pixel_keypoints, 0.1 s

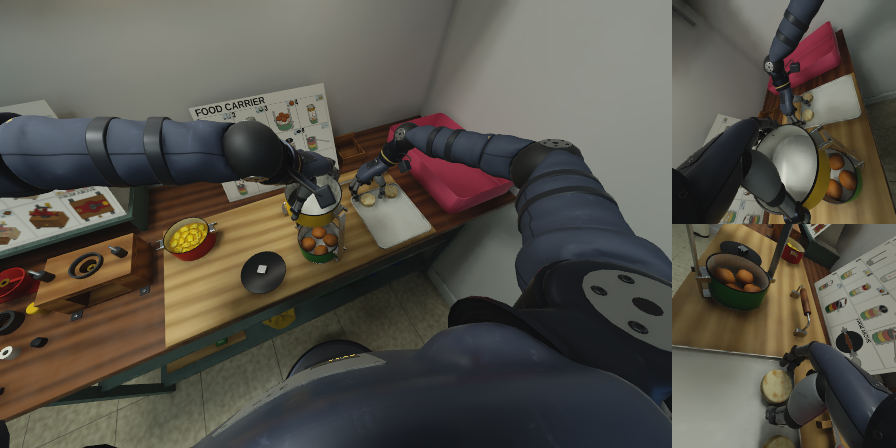R 110 -95 758, 10 66 74, -99 4 11, 63, tips 15 8 124, 24 86 126, 6 86 125, -10 40 66, -22 39 59. L -46 -62 493, -8 47 88, -59 69 -42, 96, tips 15 20 119, 22 -114 119, 4 -113 122, -12 -110 120, -27 -103 103. Head -19 56. Camera 619, 0 -56 -83

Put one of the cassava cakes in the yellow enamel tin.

R531416512540459512522461509t500512500i500489500m500489500r500500500l500500500 L480403510462487509495436508t496473505i498530507m501517503r502511503l500499500
